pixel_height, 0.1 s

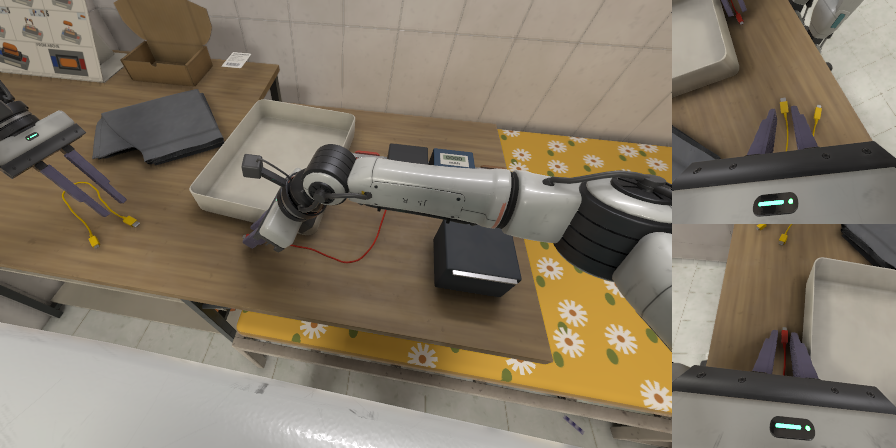R -159 470 309, -59 79 17, 28 0 96, 24. L -451 445 366, 45 86 -24, -46 0 -89, 28. Base. Head 11 54. Camera 492, 0 81 58, 100 0 0

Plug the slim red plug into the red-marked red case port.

R253234018500500500500 L109203047 B500500500
